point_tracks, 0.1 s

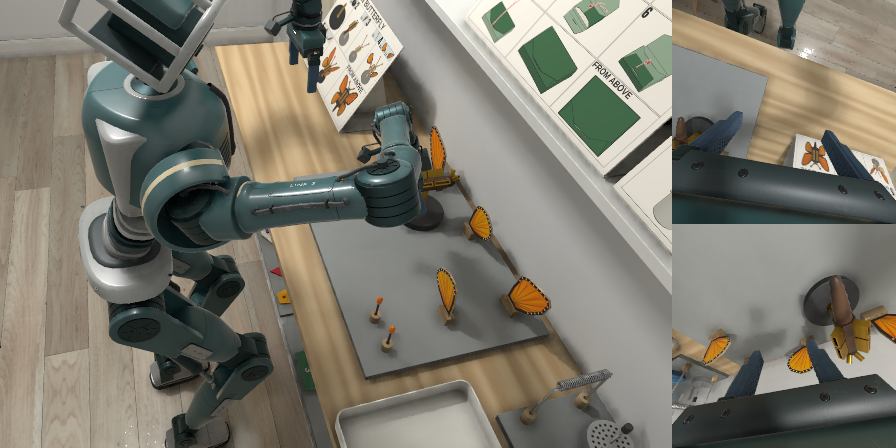R 180 -58 1217, 34 68 65, 0 -69 72, 60. L -78 -351 1307, -10 68 73, -38 -70 60, 110. Base. Camera 1003, 10 -68 -73
0: (404.0, 153.9, 1.139)
1: (420.2, 208.6, 1.188)
2: (416.3, 184.2, 1.246)
10: (304.5, 23.8, 1.220)
11: (292.2, 57.4, 1.346)
12: (311.6, 87.6, 1.268)
base: (0.000, 0.000, 0.000)

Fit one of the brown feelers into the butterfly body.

0: (399.1, 172.4, 1.110)
1: (415.0, 226.9, 1.157)
2: (416.3, 208.2, 1.202)
10: (304.5, 23.8, 1.220)
11: (292.1, 57.3, 1.346)
12: (311.6, 87.6, 1.268)
